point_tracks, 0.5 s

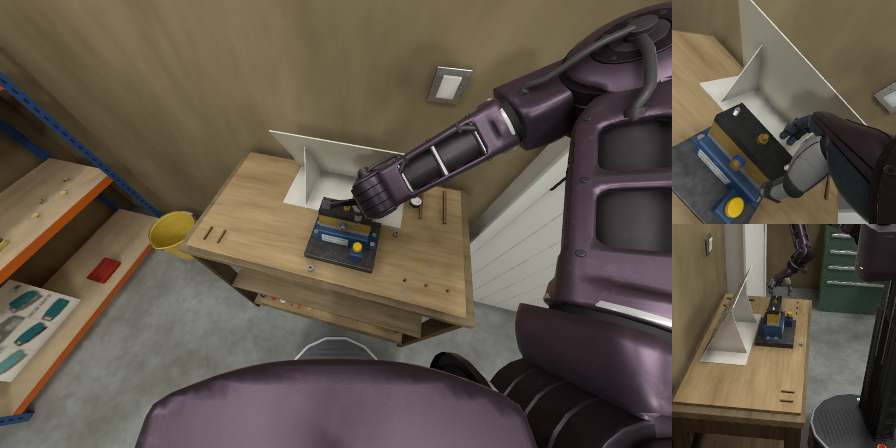R 54 -35 547, -3 53 85, 9 -84 53, 60, tips 13 3 104, 20 76 105, 5 76 106, -9 34 55, -18 33 49. Base. Head 0 57. Camera 652, 0 -54 -84
0: (363.7, 173.3, 0.446)
1: (356.4, 222.5, 0.526)
2: (357.5, 196.0, 0.569)
3: (0.013, 0.003, 0.104)
4: (0.020, 0.076, 0.105)
5: (0.005, 0.076, 0.106)
6: (-0.009, 0.034, 0.055)
7: (-0.018, 0.033, 0.049)
base: (0.000, 0.000, 0.000)
head: (0.001, 0.997)

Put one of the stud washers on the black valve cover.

0: (363.1, 173.2, 0.446)
1: (355.9, 222.4, 0.526)
2: (357.1, 195.9, 0.569)
3: (0.013, 0.002, 0.104)
5: (0.005, 0.075, 0.106)
7: (-0.017, 0.033, 0.050)
head: (-0.001, 0.997)
